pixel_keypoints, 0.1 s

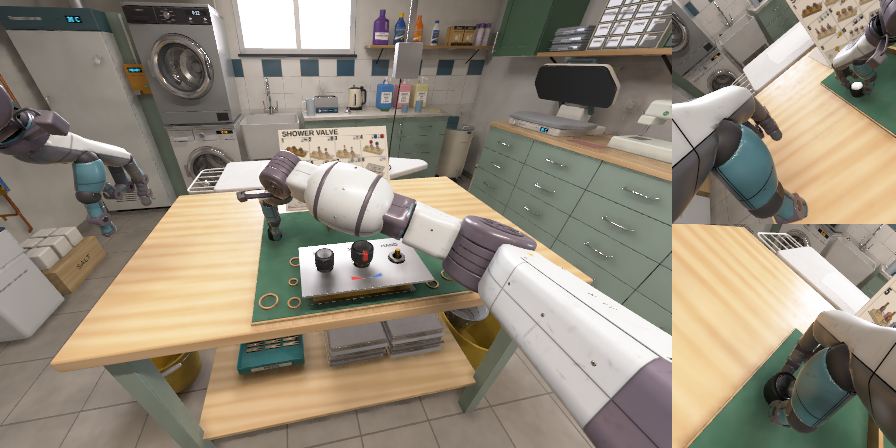R -192 19 778, -1 84 55, -42 -50 76, 21, tips 21 29 153, 23 85 154, 9 54 89. L -406 -26 486, 1 83 55, 1 55 -83, 58, tips 22 -4 153, 22 -112 154, 9 -54 93. Base. Head -10 33. Camera 479, 0 -84 -55

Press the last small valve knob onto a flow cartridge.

R432452492439508500437502485t502523494i503478494m500500496 L259387500277496495306463505t500500500i500500500m500500499 B500500500 E500501
